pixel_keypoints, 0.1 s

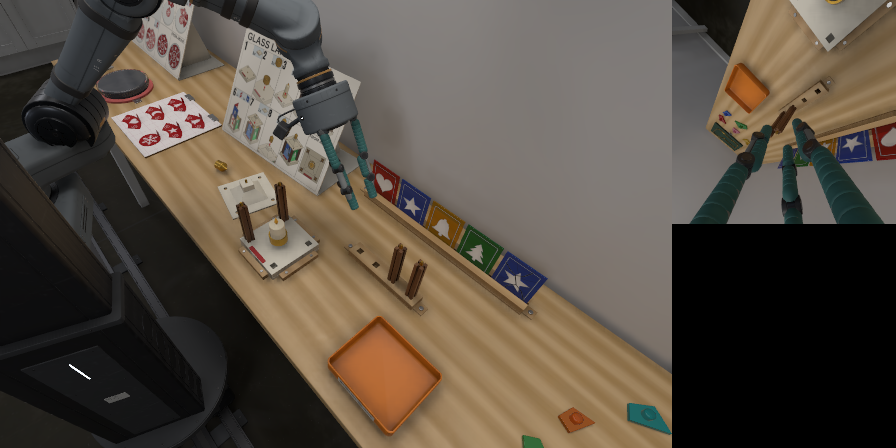R 41 -53 688, 35 87 35, -55 -11 83, 38. Base. Camera 1490, 2 -65 -76

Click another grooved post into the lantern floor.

R519393499551484499532480499 B500500500
